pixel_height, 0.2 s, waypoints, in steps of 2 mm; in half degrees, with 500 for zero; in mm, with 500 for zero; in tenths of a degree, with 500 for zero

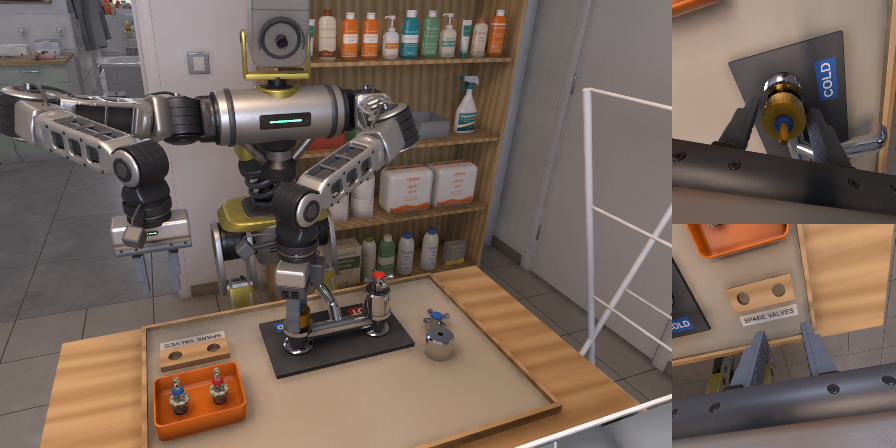R -276 442 656, 0 100 0, -94 0 -34, 36. L -55 510 673, 0 100 0, 13 0 99, 53. Base. Camera 1437, 1 44 90, 100 -2 0

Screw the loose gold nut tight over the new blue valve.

R160283497 L297313463500462500500 B500500500
